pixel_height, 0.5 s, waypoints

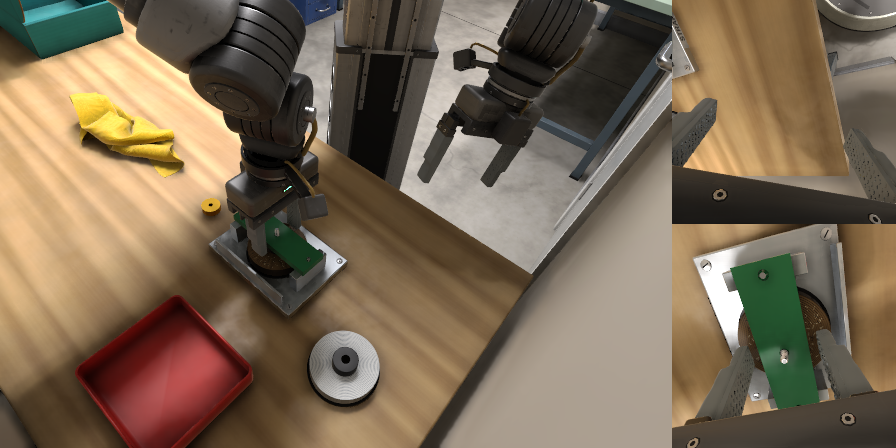R -47 455 358, 0 100 1, -66 1 -75, 55. L 209 397 433, -23 95 -19, 92 28 28, 110. Camera 514, 6 77 64, 100 -8 0

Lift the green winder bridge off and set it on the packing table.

R276231059499500500474 L458174117
